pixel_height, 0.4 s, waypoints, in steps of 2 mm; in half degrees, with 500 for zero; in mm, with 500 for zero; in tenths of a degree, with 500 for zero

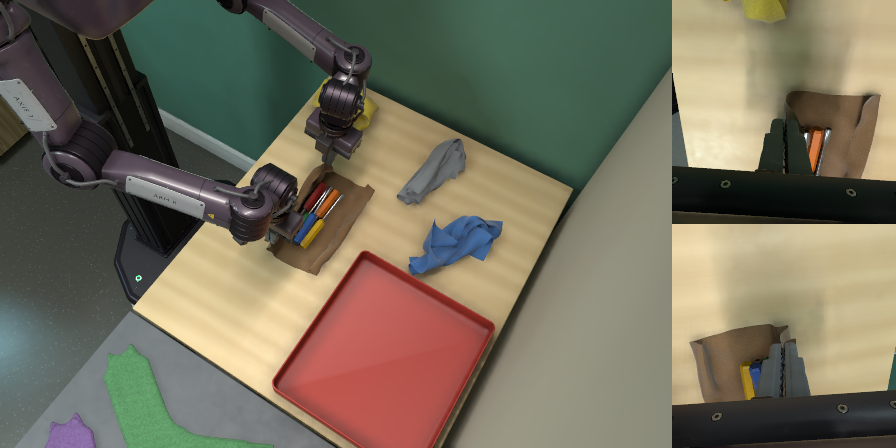R -108 1086 570, -9 99 6, -84 -11 53, 2. L 6 1075 760, -10 99 6, 84 11 -53, 2. Base. Camera 1957, 2 88 48, 100 -2 0

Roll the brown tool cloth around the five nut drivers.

R278240433500500500498 L335162438502500503501 B501501500
